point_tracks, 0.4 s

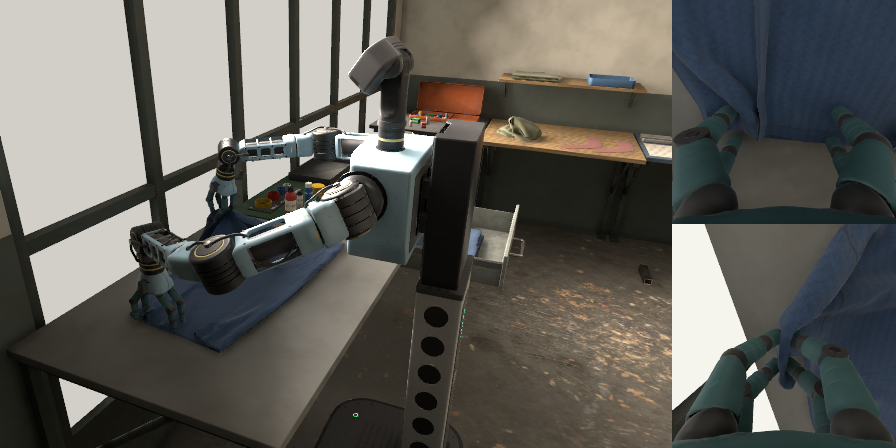R -381 -41 1693, -24 82 52, 79 48 -38, 0, tips 19 -8 132, 19 8 132, -19 6 133, -19 -9 133. L -450 234 1310, -3 92 40, 93 16 -32, 98, tips 19 57 131, 19 -57 131, -19 -57 131, -19 57 131. Base. Camera 1512, 3 -91 -40
0: (223.6, 179.1, 1.630)
1: (217.0, 209.1, 1.697)
2: (221.2, 211.9, 1.689)
3: (0.019, -0.008, 0.132)
4: (0.019, 0.008, 0.132)
5: (-0.019, 0.006, 0.133)
6: (-0.019, -0.009, 0.133)
10: (152.6, 273.6, 1.262)
11: (177.3, 320.3, 1.291)
12: (139.3, 310.0, 1.329)
13: (0.019, 0.057, 0.131)
14: (0.019, -0.057, 0.131)
15: (-0.019, -0.057, 0.131)
16: (-0.019, 0.057, 0.131)
base: (0.000, 0.000, 0.000)

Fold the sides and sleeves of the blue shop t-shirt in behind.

0: (223.6, 179.0, 1.630)
1: (216.9, 209.1, 1.697)
2: (221.3, 211.9, 1.689)
3: (0.019, 0.025, 0.110)
4: (0.019, -0.036, 0.096)
5: (-0.019, -0.037, 0.095)
6: (-0.019, 0.034, 0.097)
10: (151.7, 269.8, 1.259)
11: (176.5, 316.7, 1.287)
12: (138.6, 306.4, 1.326)
